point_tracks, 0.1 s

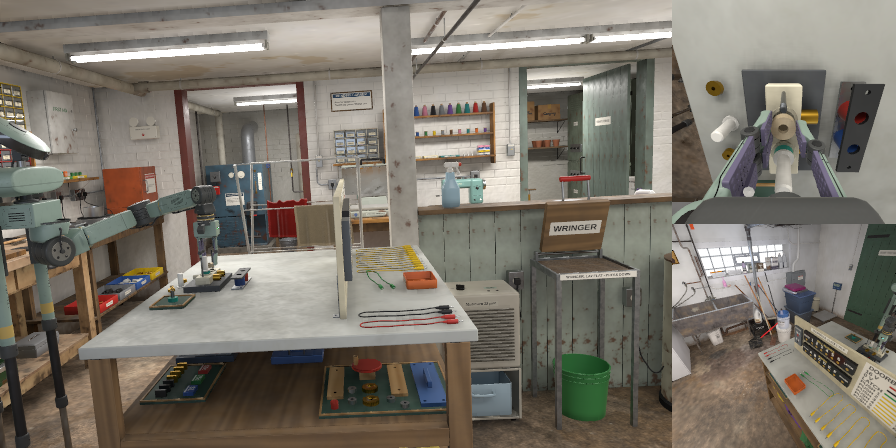R -470 136 1948, 6 99 13, 100 -5 -4, 29. Base. Camera 1316, -6 -99 -13
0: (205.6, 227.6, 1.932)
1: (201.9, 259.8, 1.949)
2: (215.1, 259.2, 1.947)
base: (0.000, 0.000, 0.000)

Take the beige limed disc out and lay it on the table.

0: (205.0, 221.8, 1.929)
1: (201.8, 254.1, 1.945)
2: (214.0, 253.5, 1.944)
